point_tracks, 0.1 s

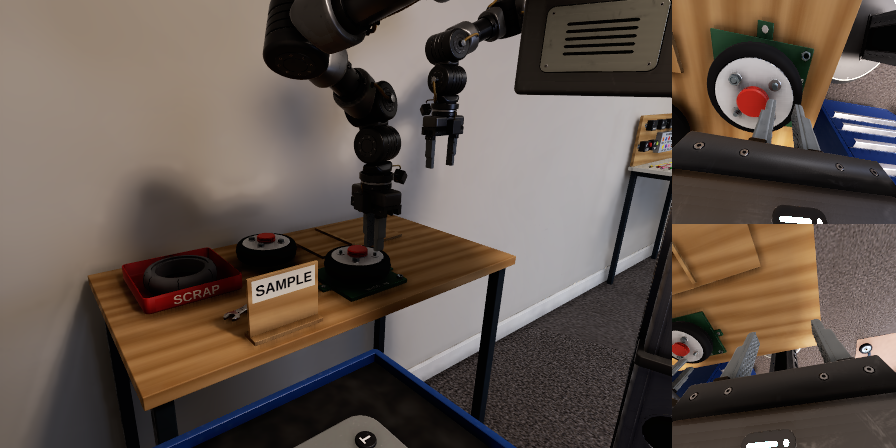R 277 -165 1145, -1 95 30, 80 -17 57, 70. L 80 40 916, -1 95 30, 55 26 -79, 23. Base. Camera 1255, 1 -95 -30
0: (443.0, 114.9, 1.109)
1: (427.6, 162.8, 1.119)
2: (450.1, 159.7, 1.171)
10: (374.9, 186.6, 0.880)
11: (379.0, 244.7, 0.899)
12: (366.7, 238.8, 0.933)
base: (0.000, 0.000, 0.000)

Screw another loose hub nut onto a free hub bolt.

0: (443.1, 114.9, 1.109)
1: (427.7, 162.8, 1.120)
2: (450.2, 159.7, 1.171)
10: (390.0, 186.4, 0.888)
11: (390.6, 244.4, 0.905)
12: (384.0, 237.8, 0.944)
